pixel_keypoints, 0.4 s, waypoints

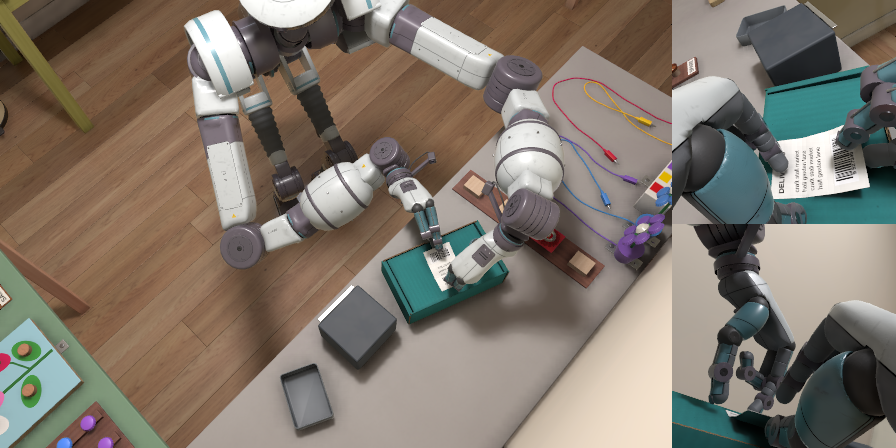R 232 43 1382, 36 93 7, -3 9 -100, 5, tips 21 40 153, 24 76 155, 9 54 93. L 289 107 1358, 2 28 96, 71 -68 18, 20, tips 22 -30 153, 22 -86 155, 8 -54 93. Base. Camera 2274, -6 -44 -90

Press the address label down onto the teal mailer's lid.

R576444505593514505594516505t500499500m500499500 L633550501630556502616577501t500499500i499495501m500500500 B500500500
